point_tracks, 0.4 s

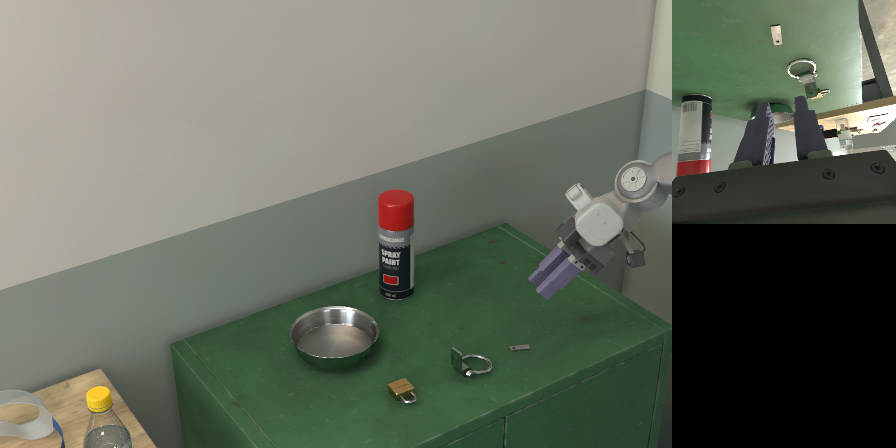R 339 99 1707, -66 71 24, 21 49 -85, 23. Camera 1053, -3 -87 -49
0: (594.4, 231.4, 1.678)
1: (536.8, 276.4, 1.726)
2: (546.9, 290.6, 1.689)

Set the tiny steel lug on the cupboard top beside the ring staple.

done
